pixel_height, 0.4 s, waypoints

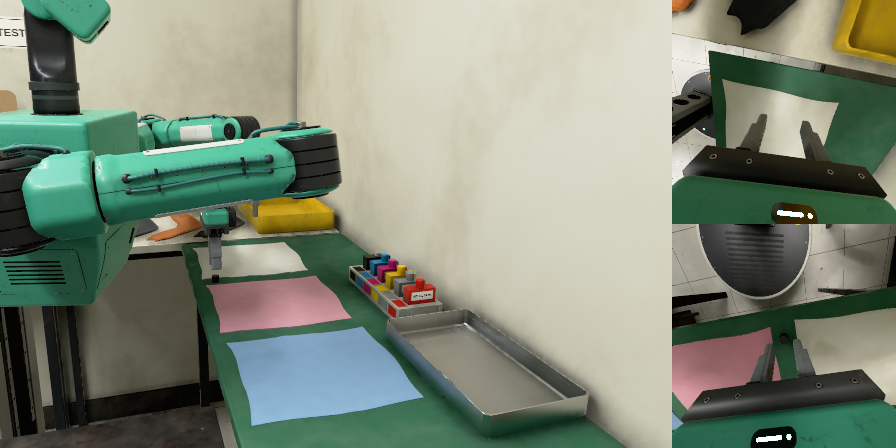R -250 381 1137, 0 100 0, -33 0 94, 28. L -230 333 1389, 0 100 0, 94 0 33, 50. Base. Camera 428, 1 25 97, 100 -2 0

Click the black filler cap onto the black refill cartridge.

R214263041500500500500 L242212095 B500500500
